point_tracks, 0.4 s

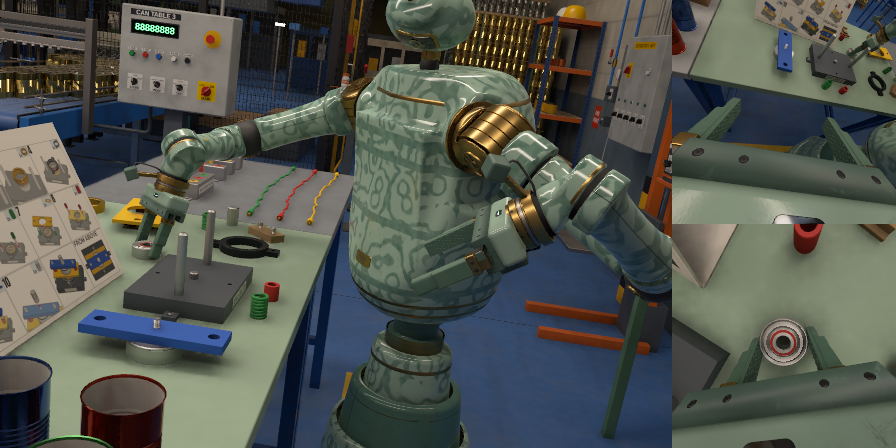R -384 47 1416, -36 93 4, -64 -28 72, 58. L 119 51 879, -83 41 38, 24 -35 90, 110. Base. Camera 470, 13 -96 -25
0: (167.6, 191.1, 1.411)
1: (155.4, 251.9, 1.388)
2: (138.6, 240.4, 1.444)
10: (517.1, 224.8, 0.833)
11: (434.7, 243.8, 0.938)
12: (422.2, 285.3, 0.820)
base: (0.000, 0.000, 0.000)

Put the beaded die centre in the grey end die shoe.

0: (168.7, 184.1, 1.406)
1: (155.3, 244.3, 1.387)
2: (140.5, 234.4, 1.435)
10: (517.2, 224.9, 0.833)
11: (434.7, 243.8, 0.938)
12: (422.3, 285.3, 0.820)
base: (0.000, 0.000, 0.001)
